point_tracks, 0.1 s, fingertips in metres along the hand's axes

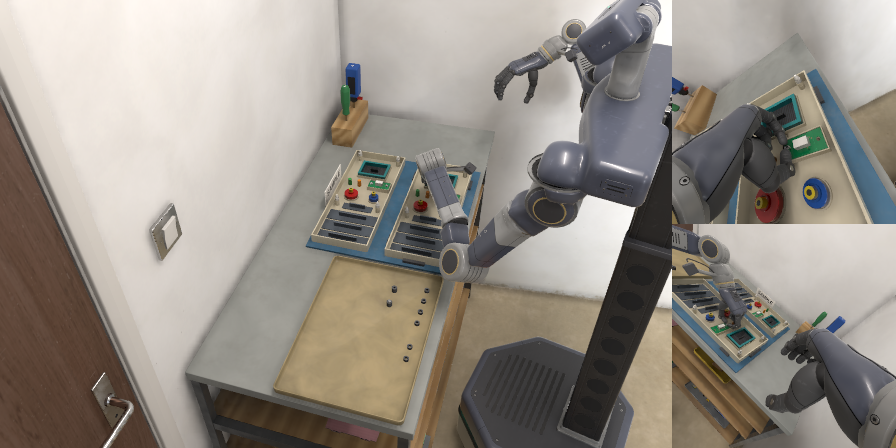R 524 -374 1884, -16 82 55, -99 -12 -11, 66, tips 14 6 125, 21 87 126, 4 87 125, -12 88 122, -28 89 109. L 305 -88 1889, 11 72 69, -16 70 -70, 2, tips 18 -34 106, 20 -56 108, 6 -45 62, -10 -42 56, -22 -42 51. Base. Camera 1228, -5 -75 -66
0: (525.8, 56.8, 1.819)
1: (526.6, 98.1, 1.889)
2: (498.8, 94.1, 1.880)
3 thumb: (0.014, 0.006, 0.125)
4 index: (0.021, 0.087, 0.126)
5 middle: (0.004, 0.087, 0.125)
6 ring: (-0.012, 0.088, 0.122)
7 little: (-0.028, 0.089, 0.109)
10: (438.1, 161.3, 1.807)
11: (438.0, 195.7, 1.881)
12: (438.4, 190.7, 1.897)
13 thumb: (0.018, -0.034, 0.106)
14 index: (0.020, -0.056, 0.108)
15 middle: (0.006, -0.045, 0.062)
16 ring: (-0.010, -0.042, 0.056)
17 little: (-0.022, -0.042, 0.051)
base: (0.000, 0.000, 0.000)

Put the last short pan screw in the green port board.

0: (525.9, 56.8, 1.819)
1: (526.8, 98.1, 1.889)
2: (498.8, 94.1, 1.880)
3 thumb: (0.015, 0.006, 0.125)
6 ring: (-0.012, 0.089, 0.122)
7 little: (-0.027, 0.090, 0.109)
10: (438.2, 161.2, 1.807)
11: (438.1, 196.1, 1.880)
12: (438.5, 189.9, 1.899)
13 thumb: (0.018, -0.032, 0.106)
14 index: (0.019, -0.063, 0.108)
15 middle: (0.006, -0.044, 0.068)
16 ring: (-0.010, -0.041, 0.058)
17 little: (-0.021, -0.040, 0.056)
